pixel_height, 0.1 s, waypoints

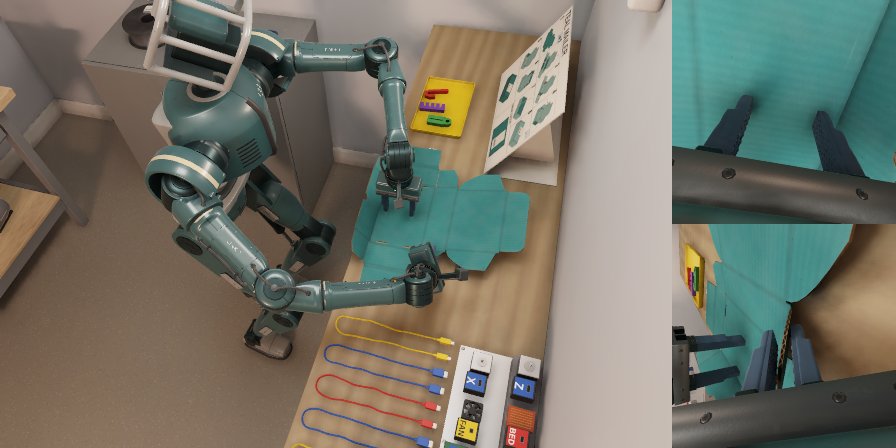R 133 1167 724, 26 58 78, 30 72 -63, 15. L 60 1184 880, 0 100 0, -95 0 31, 59. Base. Camera 1198, -7 81 58, 100 9 0

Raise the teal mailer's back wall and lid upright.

R430245036499483475510 L397211001500502500501 B500500500
